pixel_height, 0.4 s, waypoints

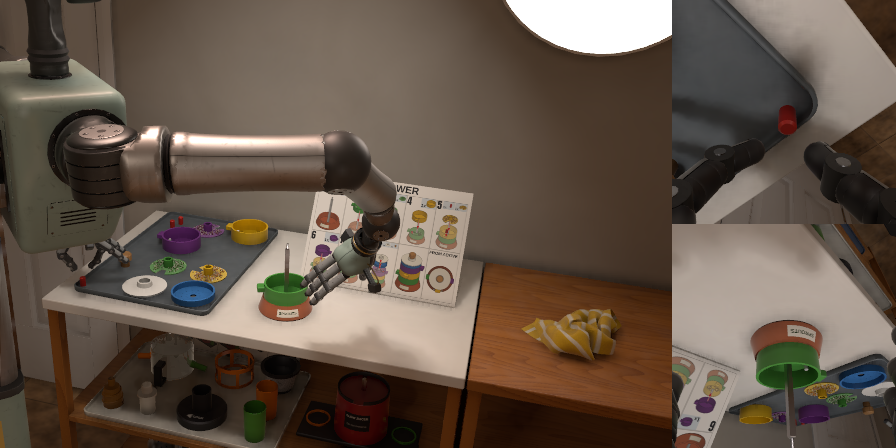R 49 769 1460, -32 84 44, -81 0 -59, 126, tips 0 -75 145, 23 74 147, 0 74 147, -23 74 147. L -590 870 1681, -9 98 17, -90 0 -44, 24, tips 0 22 145, 23 -102 129, 0 -20 146, -23 -103 129. Base. Camera 937, 2 39 92, 100 -6 0

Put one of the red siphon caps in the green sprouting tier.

R336282168500500500500t500500500i500500500m500500500r500500500 L082274033500499500501t500500500i500500500m500500500r500500500 B500500500
